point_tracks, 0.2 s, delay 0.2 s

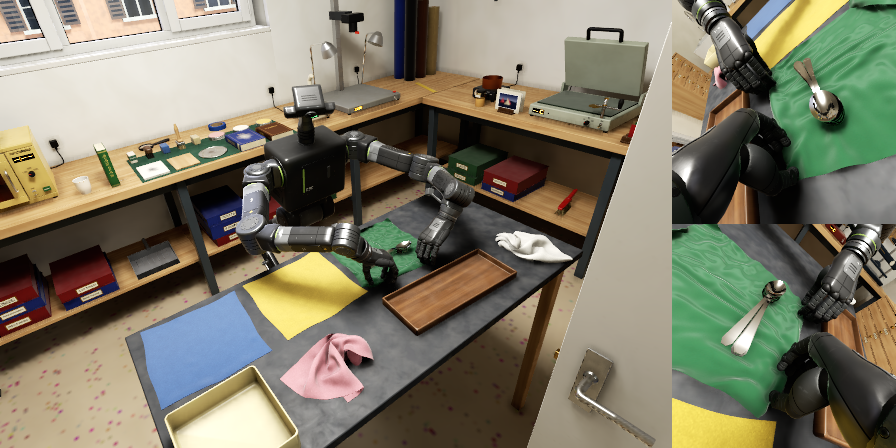R 127 166 1216, 7 84 54, 88 -31 36, 29, tips 15 25 125, 21 69 125, 4 69 126, -12 70 122, -28 72 109. L 299 103 1291, 8 84 54, 80 -37 46, 30, tips 15 -24 124, 21 -69 125, 4 -69 125, -12 -70 121, -27 -72 109. Base. Camera 823, -8 -84 -54
0: (375.9, 245.6, 1.151)
1: (369.7, 280.4, 1.207)
2: (383.4, 274.6, 1.225)
3: (0.015, 0.025, 0.125)
4: (0.021, 0.069, 0.125)
5: (0.004, 0.069, 0.126)
6: (-0.012, 0.070, 0.122)
7: (-0.028, 0.072, 0.109)
10: (429.4, 223.9, 1.226)
11: (432.9, 251.9, 1.302)
12: (422.1, 258.2, 1.279)
13: (0.015, -0.024, 0.124)
14: (0.021, -0.069, 0.125)
15: (0.004, -0.069, 0.125)
16: (-0.012, -0.070, 0.121)
17: (-0.027, -0.072, 0.109)
base: (0.000, 0.000, 0.000)

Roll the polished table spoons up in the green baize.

0: (375.8, 246.5, 1.152)
1: (369.5, 281.2, 1.208)
2: (383.5, 275.3, 1.226)
3: (0.014, 0.024, 0.124)
4: (0.021, 0.069, 0.126)
5: (0.004, 0.070, 0.125)
6: (-0.013, 0.070, 0.122)
10: (429.4, 224.6, 1.227)
11: (432.8, 252.5, 1.303)
12: (422.0, 258.9, 1.280)
13: (0.015, -0.024, 0.125)
14: (0.021, -0.070, 0.125)
